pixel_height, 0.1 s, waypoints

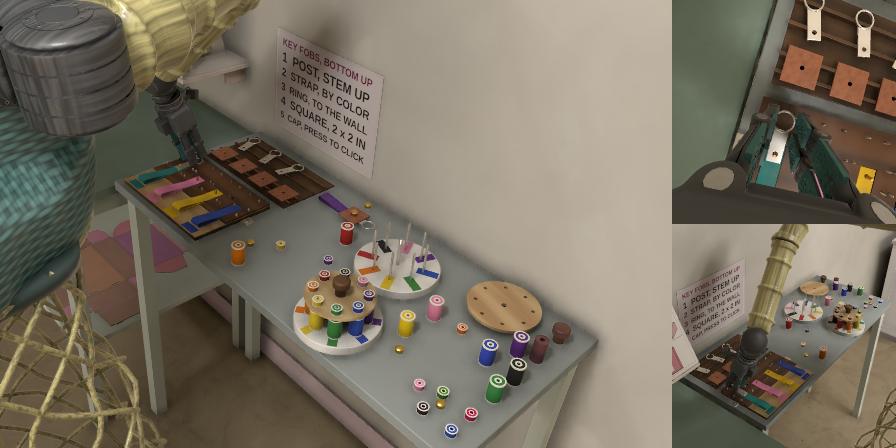R -288 858 1505, 25 94 23, 69 -1 -72, 25. Base. Camera 905, 4 57 82, 100 -7 0

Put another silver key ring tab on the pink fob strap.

R194142067500501500502 B500500500
